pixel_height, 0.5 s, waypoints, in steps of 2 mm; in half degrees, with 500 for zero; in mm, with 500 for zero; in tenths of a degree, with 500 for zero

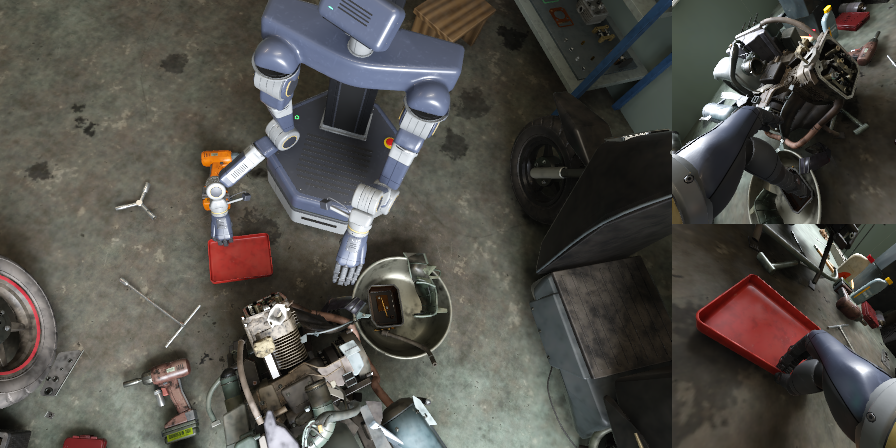R -228 1613 570, 0 100 0, 16 0 -99, 0, tips 15 40 124, 20 52 125, 4 53 126, -12 53 122, -27 49 110. L 155 1217 371, 0 100 0, 24 0 97, 96, tips 15 12 123, 21 -106 124, 4 -106 125, -13 -107 122, -28 -104 102. Base. Camera 1641, 10 92 37, 99 -11 0

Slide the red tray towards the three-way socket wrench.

R193230014500523500500t502520492i500491497m500493497r500496499l500500500 L341260212500500500500 B500500500
